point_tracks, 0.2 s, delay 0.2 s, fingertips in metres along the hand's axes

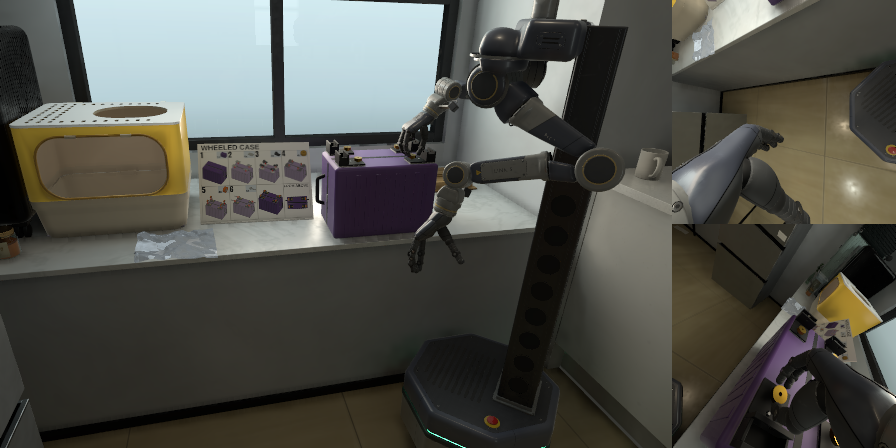R 267 -248 1595, -2 91 42, -97 9 -24, 26, tips 15 27 123, 24 67 125, 6 68 125, -10 42 58, -22 41 52. L 267 103 1199, 22 97 -5, 81 -21 -55, 96, tips 15 12 123, 21 -106 124, 4 -106 125, -13 -107 122, -28 -104 102. Base. Camera 1392, 3 -91 -41
0: (415.3, 116.5, 1.544)
1: (418.3, 150.9, 1.600)
2: (406.0, 151.7, 1.590)
3 thumb: (0.015, 0.027, 0.123)
4 index: (0.024, 0.067, 0.125)
5 middle: (0.006, 0.068, 0.125)
6 ring: (-0.010, 0.042, 0.058)
7 little: (-0.022, 0.041, 0.052)
10: (426.6, 217.8, 1.204)
11: (458.7, 258.8, 1.167)
12: (417.2, 266.2, 1.231)
13 thumb: (0.015, 0.012, 0.123)
14 index: (0.021, -0.106, 0.124)
15 middle: (0.004, -0.106, 0.125)
16 ring: (-0.013, -0.107, 0.122)
17 little: (-0.028, -0.104, 0.102)
base: (0.000, 0.000, 0.000)

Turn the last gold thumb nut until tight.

0: (415.6, 117.1, 1.547)
1: (415.2, 150.5, 1.615)
2: (408.8, 153.3, 1.579)
3 thumb: (0.014, 0.025, 0.124)
4 index: (0.024, 0.068, 0.125)
6 ring: (-0.010, 0.040, 0.064)
7 little: (-0.022, 0.040, 0.058)
10: (426.6, 217.8, 1.204)
11: (458.7, 258.8, 1.167)
12: (417.2, 266.2, 1.230)
